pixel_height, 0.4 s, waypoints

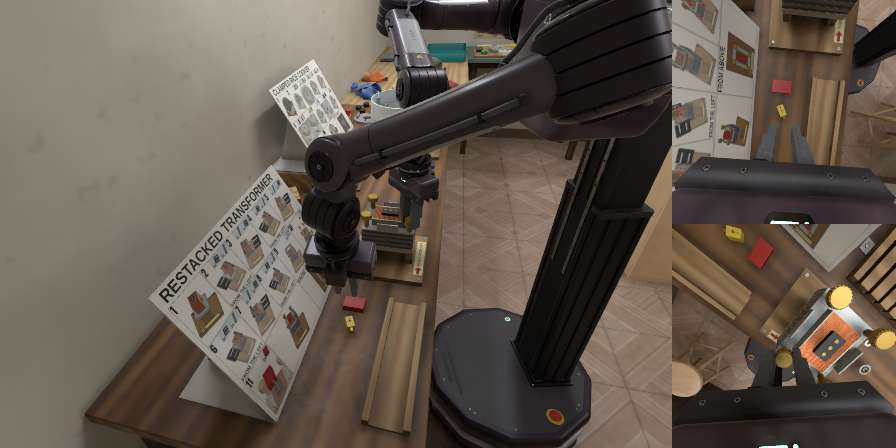R 137 477 689, 0 100 0, -47 0 88, 24. L -9 487 497, 7 97 25, 96 0 -27, 20. Base. Camera 629, -3 57 82, 100 6 0

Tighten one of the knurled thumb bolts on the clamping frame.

R410219151500600500493 L346286142500500500500 B500500500
